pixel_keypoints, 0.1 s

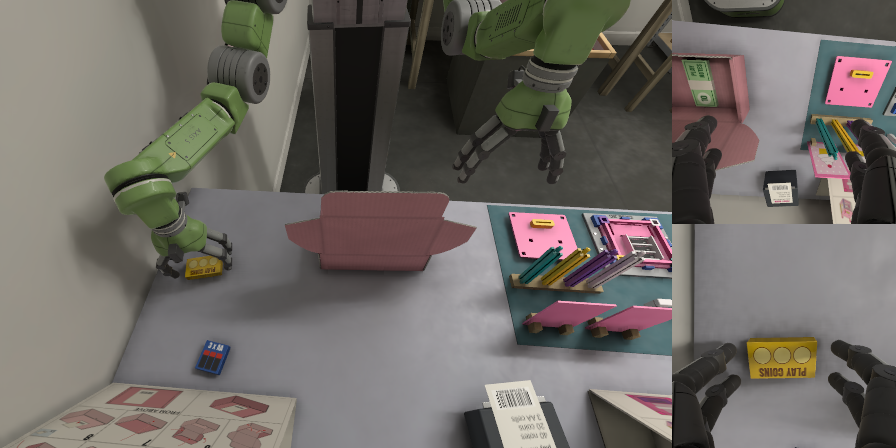R -290 82 703, 1 55 84, 99 -15 8, 92, tips 18 -54 147, 18 54 147, -18 55 147, -18 -55 147. L 291 -93 561, 1 68 73, 100 1 -2, 126, tips 18 74 147, 18 -74 147, -18 -74 146, -18 74 147. Base. Camera 661, -1 -55 -84

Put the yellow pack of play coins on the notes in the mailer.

R345517521340566518395554518t500500500i500501500m500500500r500500500 L697319500t500500500i500501500m500500500r500499500 B500500500
